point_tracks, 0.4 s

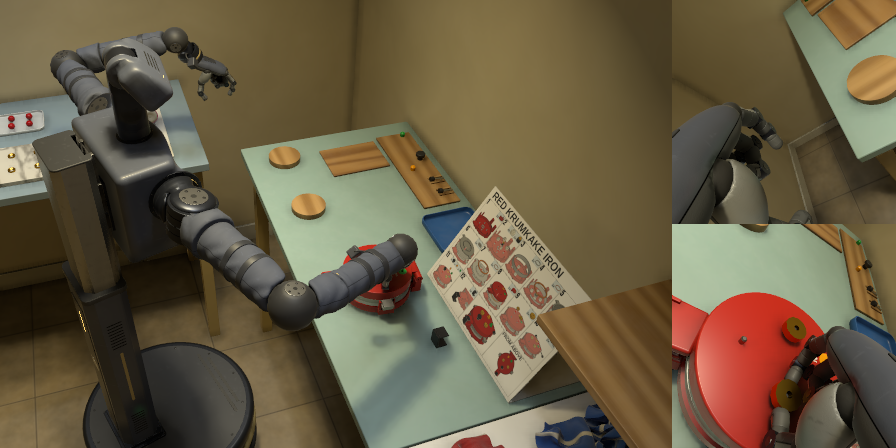R 116 136 1702, -4 76 65, -3 -65 76, 12, tips 17 28 106, 17 65 108, 6 45 63, -10 42 56, -22 42 51. L -364 -395 2117, -4 75 66, -91 25 -34, 42, tips 15 -7 118, 15 -86 120, 7 -43 74, -10 -40 66, -21 -39 59. Base. Camera 1295, 4 -75 -66
0: (386.2, 242.2, 1.624)
1: (382.5, 282.7, 1.690)
2: (381.5, 273.4, 1.714)
3: (0.017, 0.028, 0.106)
4: (0.017, 0.065, 0.108)
5: (0.006, 0.045, 0.063)
6: (-0.010, 0.042, 0.056)
7: (-0.022, 0.042, 0.051)
10: (213.5, 59.1, 2.038)
11: (206.9, 96.5, 2.107)
12: (226.4, 92.6, 2.128)
13: (0.015, -0.007, 0.118)
14: (0.015, -0.086, 0.120)
15: (0.007, -0.043, 0.074)
16: (-0.010, -0.040, 0.066)
17: (-0.021, -0.039, 0.059)
base: (0.000, 0.000, 0.000)

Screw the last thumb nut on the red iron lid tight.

0: (385.8, 242.9, 1.622)
1: (379.4, 280.8, 1.695)
2: (383.9, 276.2, 1.708)
3: (0.018, 0.035, 0.104)
4: (0.019, 0.057, 0.104)
5: (0.006, 0.044, 0.063)
7: (-0.021, 0.042, 0.051)
10: (213.6, 59.1, 2.038)
11: (206.9, 96.5, 2.107)
12: (226.5, 92.6, 2.128)
16: (-0.010, -0.040, 0.065)
